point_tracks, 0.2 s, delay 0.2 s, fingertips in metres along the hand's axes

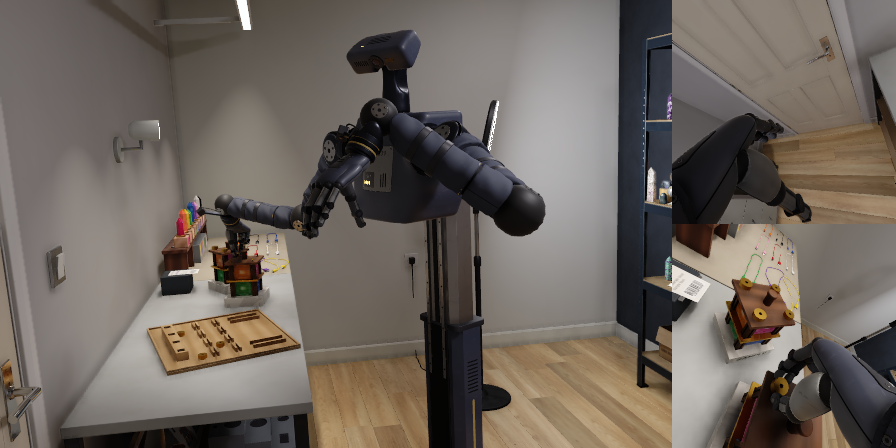R -368 105 2313, 5 98 18, 20 -18 96, 18, tips 14 30 124, 23 62 126, 6 64 125, -10 41 57, -22 42 51. L -2 4 1178, 6 99 16, 84 -14 52, 96, tips 15 12 123, 21 -106 124, 4 -106 125, -13 -107 122, -28 -104 102. Base. Camera 625, -6 -99 -16
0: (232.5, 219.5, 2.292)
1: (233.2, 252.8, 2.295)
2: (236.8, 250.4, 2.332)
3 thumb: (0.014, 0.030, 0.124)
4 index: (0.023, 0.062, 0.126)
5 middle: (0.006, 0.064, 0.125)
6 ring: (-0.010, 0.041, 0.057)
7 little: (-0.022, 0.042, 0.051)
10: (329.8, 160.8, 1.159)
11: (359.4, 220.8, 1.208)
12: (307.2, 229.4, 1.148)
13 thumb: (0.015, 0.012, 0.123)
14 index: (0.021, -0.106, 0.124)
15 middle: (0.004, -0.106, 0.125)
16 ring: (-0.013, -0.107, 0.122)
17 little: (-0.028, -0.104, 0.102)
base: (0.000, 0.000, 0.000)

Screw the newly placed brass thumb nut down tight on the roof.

0: (231.7, 219.6, 2.293)
1: (232.7, 252.3, 2.305)
2: (237.5, 251.0, 2.322)
3 thumb: (0.016, 0.040, 0.121)
4 index: (0.022, 0.057, 0.124)
5 middle: (0.006, 0.059, 0.124)
6 ring: (-0.011, 0.042, 0.056)
7 little: (-0.021, 0.042, 0.051)
10: (329.7, 160.8, 1.159)
11: (359.4, 220.7, 1.208)
12: (307.2, 229.4, 1.148)
